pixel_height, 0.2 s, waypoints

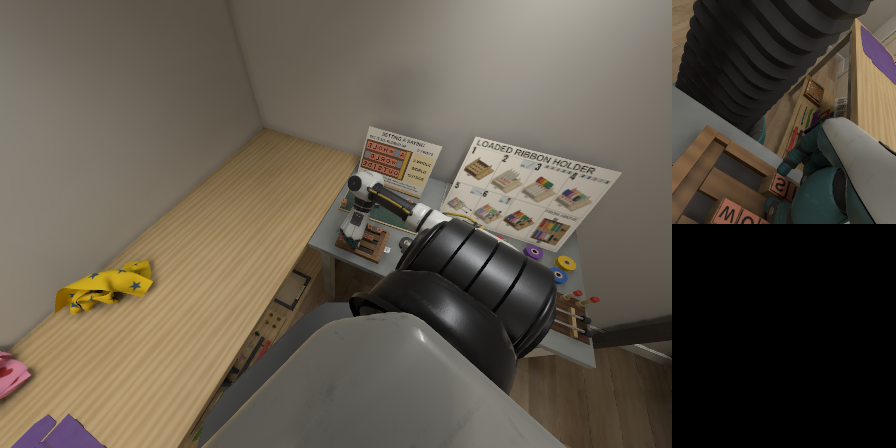R 71 695 395, 0 100 -1, -45 0 -89, 13, tips 15 27 124, 16 66 126, 7 45 65, -10 42 58, -22 41 52. Base. Head -44 55. Camera 737, 0 82 57, 100 0 0

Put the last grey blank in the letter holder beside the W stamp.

R356242041500500500499t500500500m500499506r500499506l500499504 B500500500 E501500
